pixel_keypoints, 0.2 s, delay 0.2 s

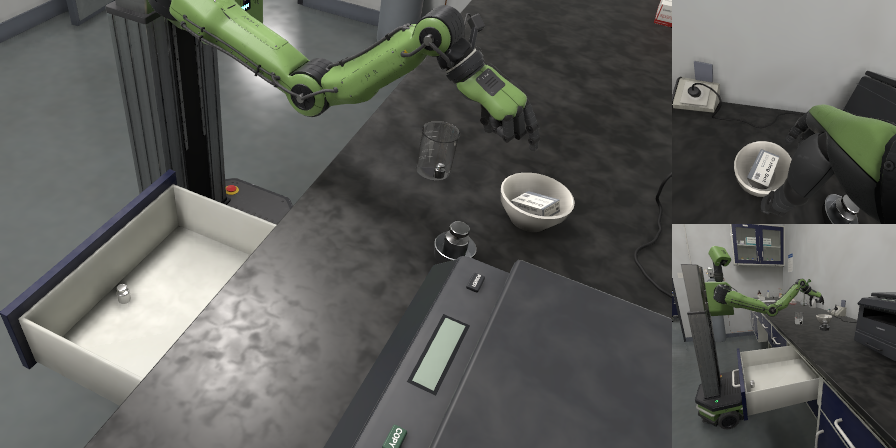R 303 -154 1109, 30 64 70, 63 42 -66, 55, tips 15 -1 124, 15 94 125, 6 43 74, -10 40 66. Camera 981, 7 -74 -67

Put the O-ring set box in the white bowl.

R663282501653354502690376499t500500500i500500500m500500500r500500500
